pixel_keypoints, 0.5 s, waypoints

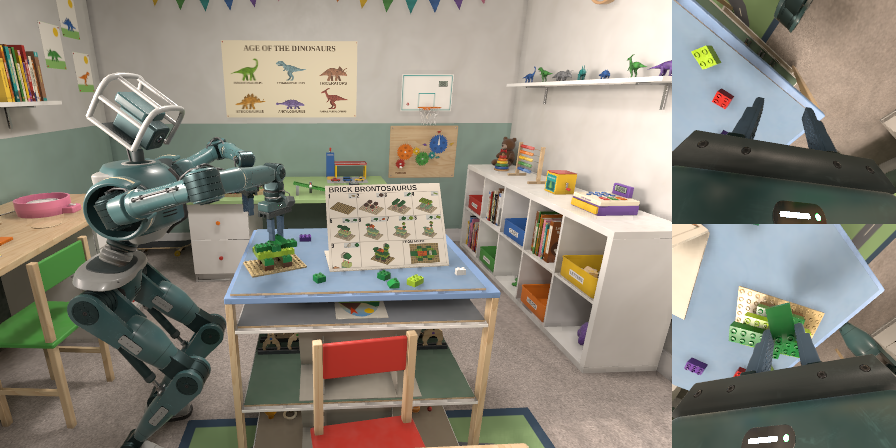R -198 37 1334, 0 95 30, -56 25 -79, 30. L -356 -55 1638, -1 95 31, -51 -27 82, 54. Base. Camera 584, 0 -95 -31

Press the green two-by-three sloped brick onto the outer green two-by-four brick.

R449454536451503528452505544 L410435500 B500500500
